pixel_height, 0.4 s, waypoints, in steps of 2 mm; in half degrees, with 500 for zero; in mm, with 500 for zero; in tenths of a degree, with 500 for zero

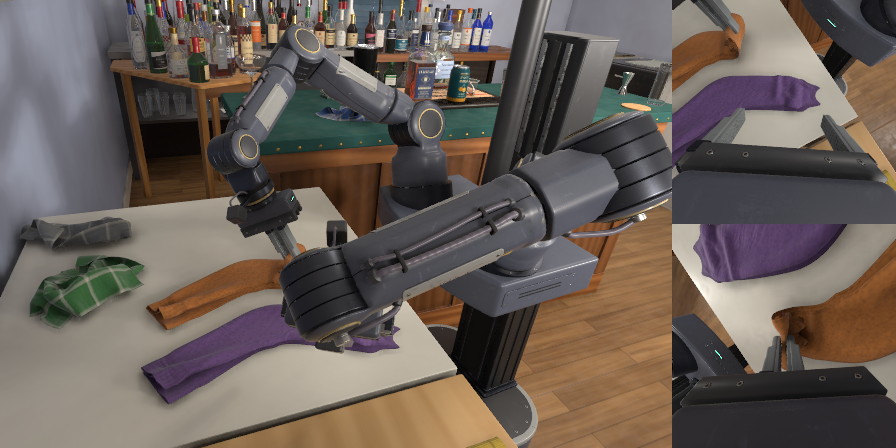R -65 466 700, 45 89 -6, -88 45 12, 7. L 26 421 467, 12 74 66, 98 0 -18, 110. Base. Camera 1301, 2 49 87, 100 -4 0

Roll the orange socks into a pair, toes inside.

R282255415496500473501 L340321440
